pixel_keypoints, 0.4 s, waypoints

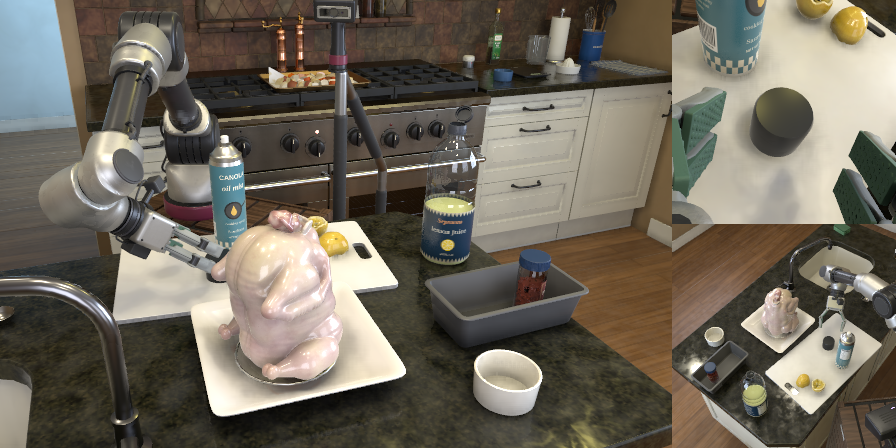R -251 44 1057, 52 35 78, 73 30 -62, 88. Camera 579, 1 -91 -43

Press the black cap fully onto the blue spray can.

R315505513
